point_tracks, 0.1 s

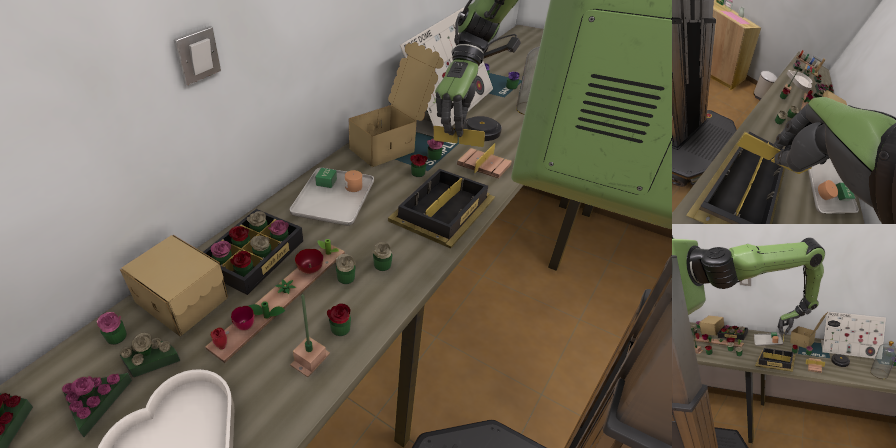R 262 -206 1064, 7 86 51, -62 44 -65, 0, tips 15 41 124, 24 52 126, 6 54 125, -10 43 56. Base. Camera 723, -4 -77 -63
0: (459.3, 71.3, 1.003)
1: (458.3, 126.3, 1.070)
2: (454.0, 129.2, 1.057)
3: (0.015, 0.041, 0.124)
4: (0.024, 0.052, 0.126)
5: (0.006, 0.054, 0.125)
6: (-0.010, 0.043, 0.056)
base: (0.000, 0.000, 0.000)

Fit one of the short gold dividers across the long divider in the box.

0: (457.4, 83.3, 1.021)
1: (456.6, 136.8, 1.088)
2: (452.3, 139.7, 1.074)
3: (0.018, 0.055, 0.119)
4: (0.022, 0.045, 0.123)
5: (0.006, 0.049, 0.122)
